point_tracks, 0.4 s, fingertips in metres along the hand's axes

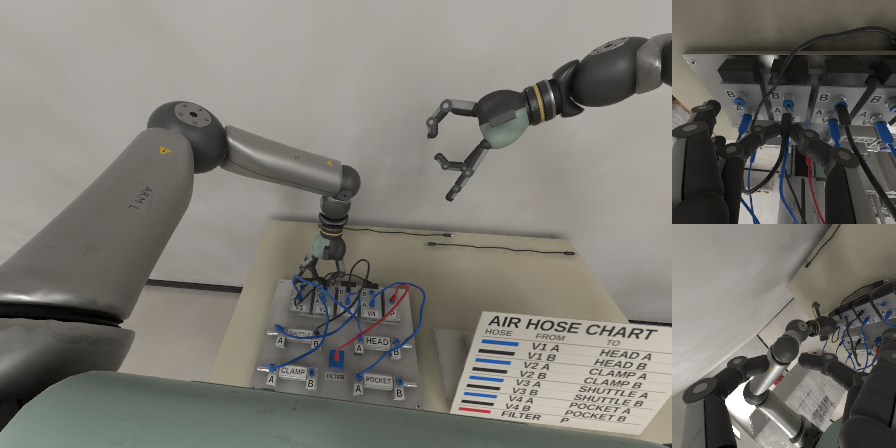R 192 -153 448, -74 20 64, 38 91 15, 30, tips 0 -25 129, 23 102 129, 0 23 131, -23 102 129. L -34 162 644, -14 91 38, 98 19 -8, 7, tips 0 14 144, 23 -78 145, 0 -10 146, -23 -78 145. Base. Head 6 49. Camera 1555, 0 -65 -76
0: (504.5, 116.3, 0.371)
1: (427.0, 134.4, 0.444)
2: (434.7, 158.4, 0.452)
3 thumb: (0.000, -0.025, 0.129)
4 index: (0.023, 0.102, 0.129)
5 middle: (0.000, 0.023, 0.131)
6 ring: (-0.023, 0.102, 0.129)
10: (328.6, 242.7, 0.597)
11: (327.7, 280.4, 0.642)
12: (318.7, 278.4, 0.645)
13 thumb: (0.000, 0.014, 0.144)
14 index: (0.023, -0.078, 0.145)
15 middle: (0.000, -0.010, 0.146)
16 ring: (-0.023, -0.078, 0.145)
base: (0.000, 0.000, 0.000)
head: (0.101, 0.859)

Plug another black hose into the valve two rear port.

0: (504.7, 116.2, 0.371)
1: (427.1, 134.3, 0.444)
2: (434.9, 158.5, 0.452)
5 middle: (0.000, 0.022, 0.130)
10: (329.1, 244.1, 0.600)
11: (327.0, 281.2, 0.645)
12: (320.3, 279.8, 0.647)
13 thumb: (0.000, -0.001, 0.137)
15 middle: (0.000, 0.013, 0.134)
16 ring: (-0.023, -0.079, 0.145)
head: (0.102, 0.856)
